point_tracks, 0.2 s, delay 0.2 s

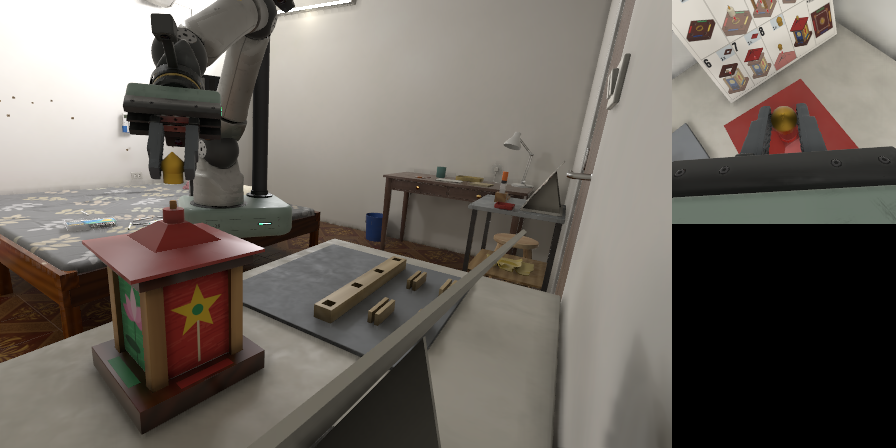R -192 -67 412, 19 83 -52, -95 1 -33, 25. Base. Camera 320, 7 -97 -25
0: (176.2, 99.7, 0.475)
1: (192.6, 166.6, 0.419)
2: (150.3, 165.1, 0.405)
base: (0.000, 0.000, 0.000)

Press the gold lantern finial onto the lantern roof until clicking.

0: (175.3, 111.2, 0.476)
1: (180.0, 178.7, 0.417)
2: (161.4, 178.3, 0.410)
